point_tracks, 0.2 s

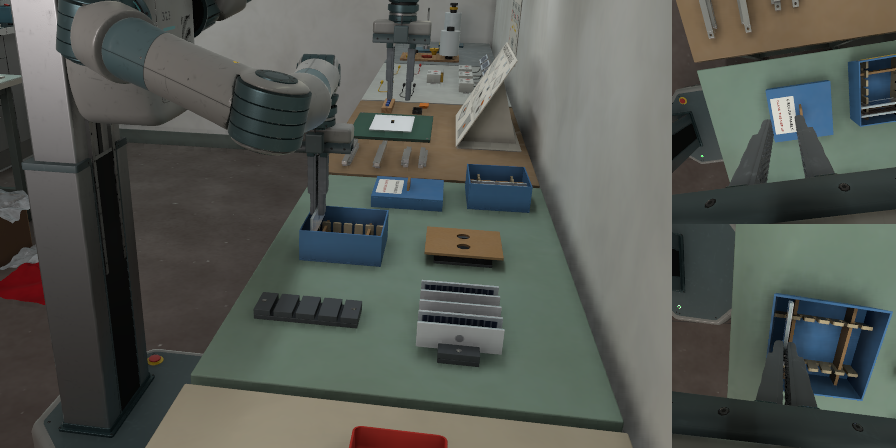R -35 -32 1337, -1 93 38, 99 7 -15, 4. L 147 -303 1600, -2 93 37, 99 7 -14, 30. Base. Camera 557, 2 -93 -38
0: (317.3, 147.2, 1.292)
1: (311.1, 206.2, 1.339)
2: (323.0, 207.1, 1.336)
10: (400.7, 40.6, 1.556)
11: (408.7, 93.9, 1.597)
12: (387.2, 92.9, 1.604)
base: (0.000, 0.000, 0.000)

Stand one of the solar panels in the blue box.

0: (317.1, 147.9, 1.292)
1: (311.8, 206.9, 1.339)
2: (321.9, 207.7, 1.336)
10: (400.7, 40.7, 1.556)
11: (408.7, 93.9, 1.597)
12: (387.2, 92.9, 1.604)
